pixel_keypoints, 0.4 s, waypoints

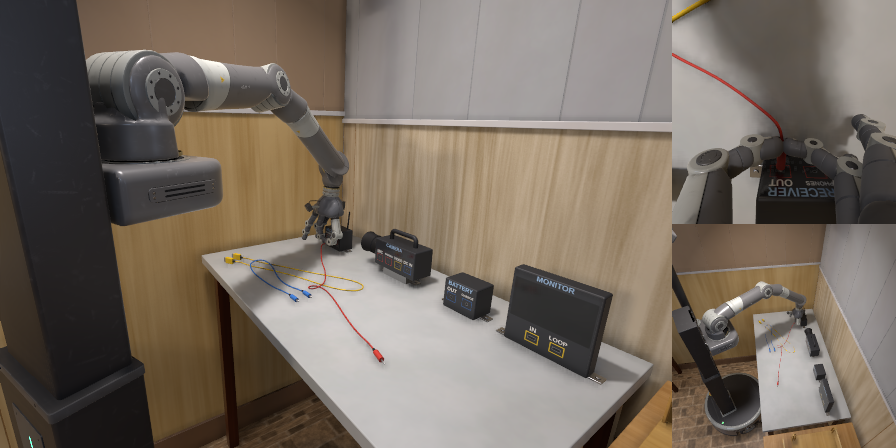R -37 67 1324, -11 96 27, -59 -28 76, 0, tips 0 -13 159, 30 96 176, 0 8 161, -30 96 176. Base. Camera 462, 2 -96 -27

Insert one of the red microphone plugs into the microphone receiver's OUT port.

R494476503493524505490522505t500522484i500499500m500468474r500499500 B500500500
